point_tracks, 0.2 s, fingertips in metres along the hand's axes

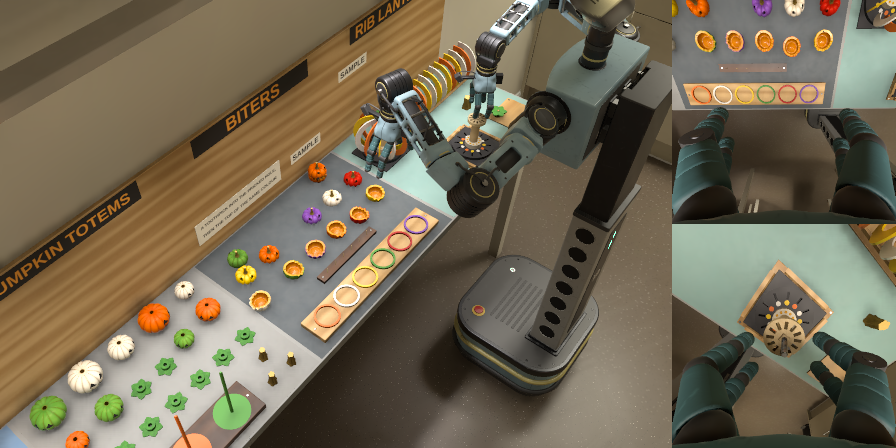R 447 -365 2094, 2 66 75, -1 -75 66, 60, tips 19 -38 131, 19 38 131, -19 38 131, -19 -38 130. L 137 -172 1713, 2 66 75, 64 -58 49, 112, tips 19 66 131, 19 -66 131, -19 -66 131, -19 66 131. Base. Camera 1514, -2 -66 -75
0: (484.4, 74.1, 2.004)
1: (480.5, 114.2, 2.067)
2: (476.7, 97.9, 2.120)
3 thumb: (0.019, -0.038, 0.131)
4 index: (0.019, 0.038, 0.131)
5 middle: (-0.019, 0.038, 0.131)
6 ring: (-0.019, -0.038, 0.130)
10: (391.0, 119.0, 1.623)
11: (404.2, 141.8, 1.746)
12: (373.0, 169.4, 1.681)
13 thumb: (0.019, 0.066, 0.131)
14 index: (0.019, -0.066, 0.131)
15 middle: (-0.019, -0.066, 0.131)
16 ring: (-0.019, 0.066, 0.131)
base: (0.000, 0.000, 0.000)

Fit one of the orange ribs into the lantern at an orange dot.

0: (484.7, 72.0, 1.998)
1: (480.9, 112.3, 2.062)
2: (477.1, 96.0, 2.115)
5 middle: (-0.019, 0.039, 0.131)
10: (391.0, 118.8, 1.623)
11: (404.2, 141.8, 1.746)
12: (373.0, 169.3, 1.681)
